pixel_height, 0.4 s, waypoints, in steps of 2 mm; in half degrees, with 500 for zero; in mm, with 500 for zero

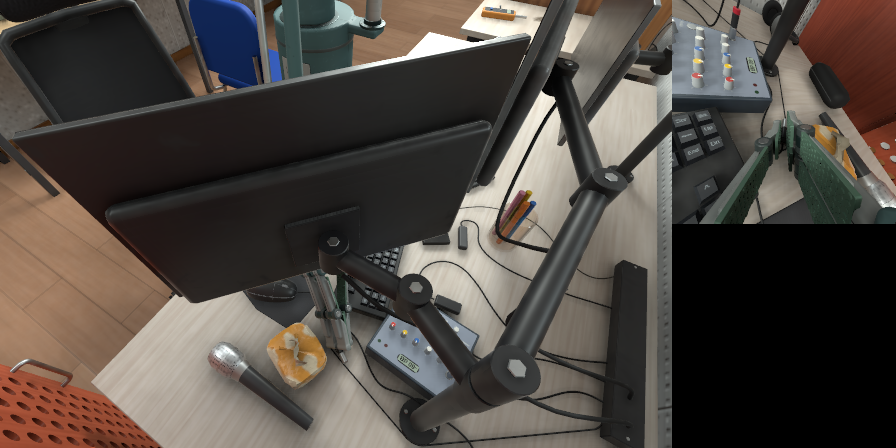R 11 645 207, 18 52 -83, -74 -49 -47, 9. Camera 1424, 0 80 60, 100 0 0

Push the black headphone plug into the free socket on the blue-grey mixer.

R327316389515526502499
